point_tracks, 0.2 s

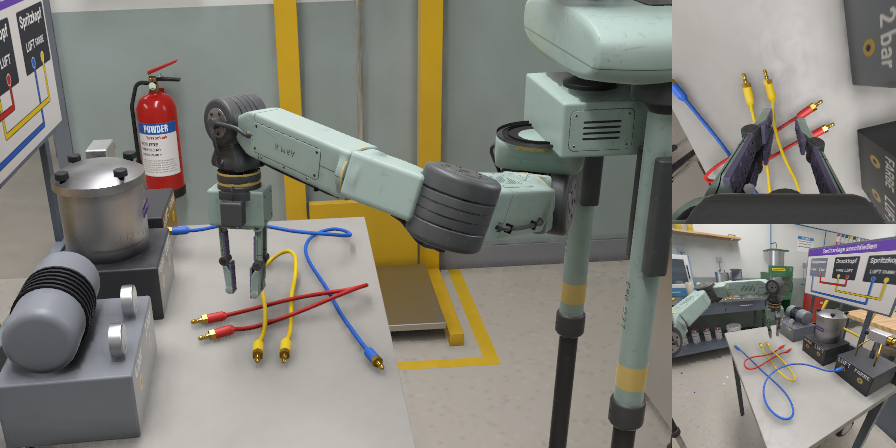R -138 86 1249, 1 95 30, -98 -4 18, 29. Base. Camera 1503, -3 -92 -38
0: (239.4, 203.6, 1.212)
1: (258.9, 281.1, 1.244)
2: (227.6, 279.3, 1.253)
base: (0.000, 0.000, 0.000)

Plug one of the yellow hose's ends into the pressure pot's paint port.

0: (245.0, 223.2, 1.197)
1: (266.5, 300.0, 1.232)
2: (233.8, 300.6, 1.234)
